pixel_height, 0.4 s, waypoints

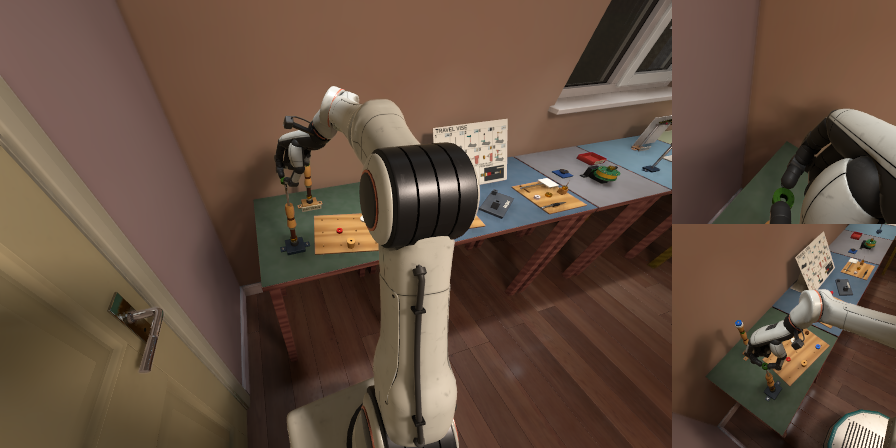R -160 439 677, -32 93 -20, -53 0 85, 8, tips 24 45 155, 25 85 157, 9 63 92, -14 60 82, -31 59 74. Camera 738, 0 67 74, 100 0 0

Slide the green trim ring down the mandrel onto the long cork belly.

R284183291500500500492t500503498i500497498m500500502r500500501l501500501
